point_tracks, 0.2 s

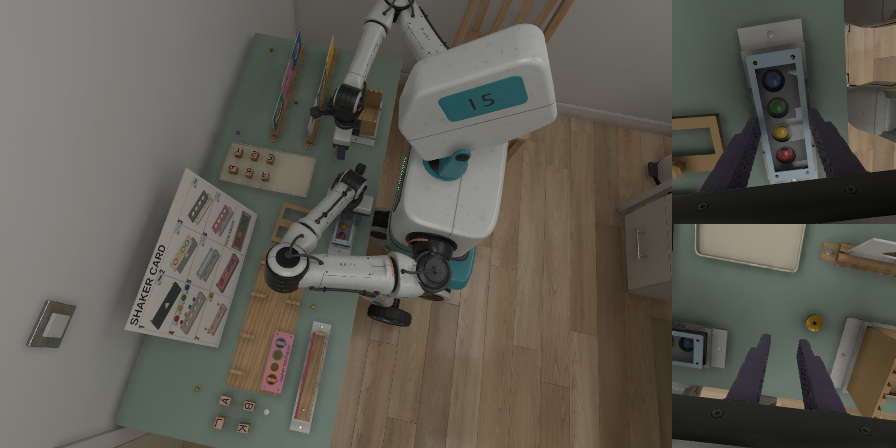R 20 -233 1239, -4 33 94, 18 -92 33, 32. L 33 -15 1232, -3 33 94, 98 20 -4, 58. Base. Camera 1191, 3 -33 -94
0: (343.4, 128.5, 1.126)
1: (339.7, 156.8, 1.230)
2: (342.6, 142.6, 1.248)
10: (347.8, 204.1, 1.119)
11: (357.3, 220.9, 1.230)
12: (333.3, 215.9, 1.233)
base: (0.000, 0.000, 0.000)

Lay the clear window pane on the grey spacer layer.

10: (347.4, 205.0, 1.122)
11: (356.5, 221.6, 1.234)
12: (333.4, 216.8, 1.236)
